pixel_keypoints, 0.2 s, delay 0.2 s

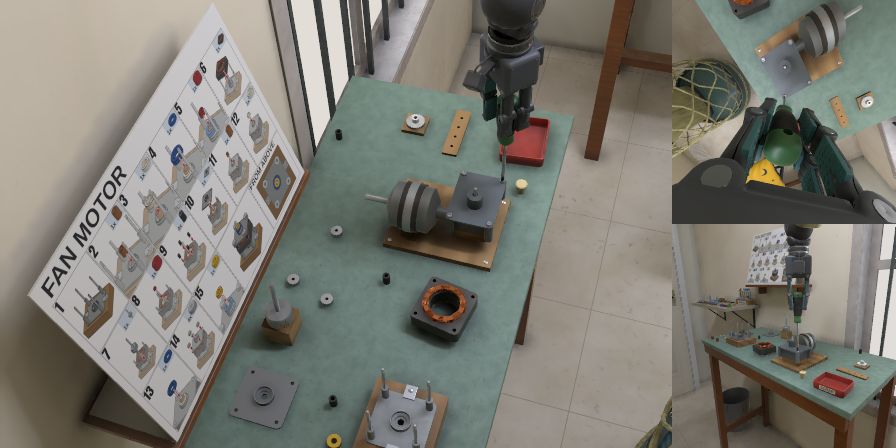R 261 -168 1378, 11 59 80, -41 -71 58, 31. Camera 1278, -9 -59 -80

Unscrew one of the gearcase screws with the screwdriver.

R672244496671345498665317494
